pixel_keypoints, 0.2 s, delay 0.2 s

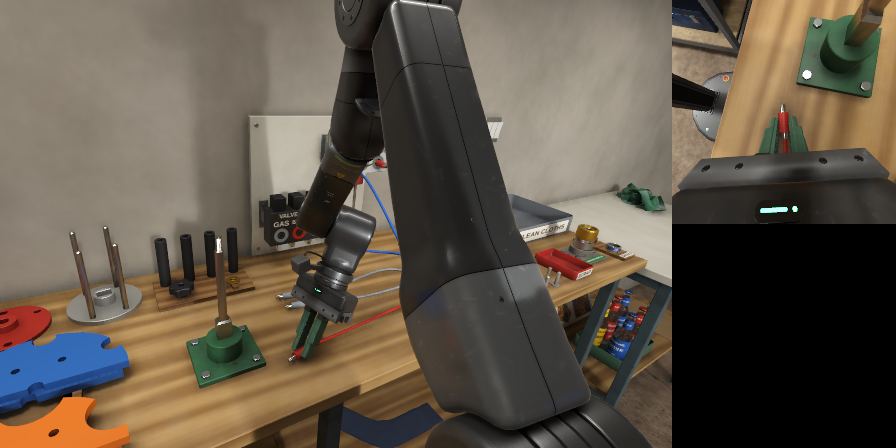R -58 218 656, -38 92 2, -73 -31 61, 13. Camera 1360, 7 -92 -39

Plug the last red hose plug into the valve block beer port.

R489543500464637514458627505
